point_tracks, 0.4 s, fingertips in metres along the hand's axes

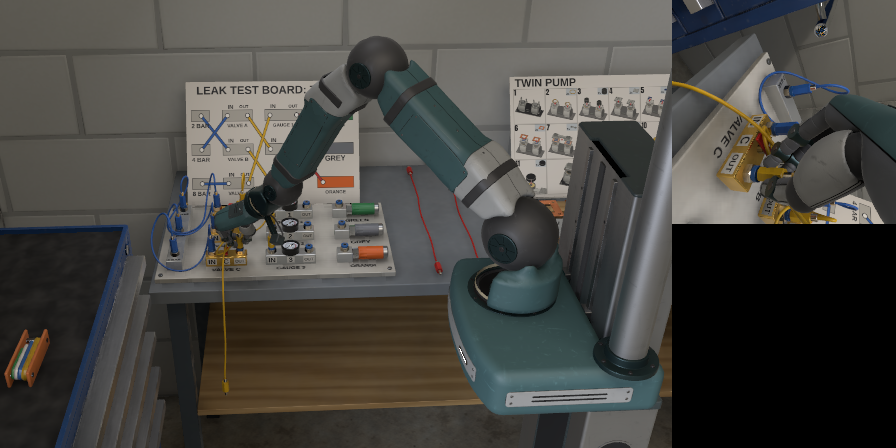R -207 33 1734, 4 47 88, -100 -4 7, 6, tips 15 33 125, 24 55 126, 6 54 126. Base. Camera 1797, 0 -86 -52
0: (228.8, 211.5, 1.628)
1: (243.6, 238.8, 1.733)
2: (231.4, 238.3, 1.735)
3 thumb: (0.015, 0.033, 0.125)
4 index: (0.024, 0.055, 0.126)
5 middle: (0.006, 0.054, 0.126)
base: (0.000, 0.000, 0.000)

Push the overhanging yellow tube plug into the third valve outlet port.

0: (230.0, 214.3, 1.633)
1: (243.3, 241.4, 1.738)
2: (234.1, 240.9, 1.739)
3 thumb: (0.019, 0.063, 0.112)
4 index: (0.020, 0.038, 0.119)
5 middle: (0.005, 0.039, 0.118)
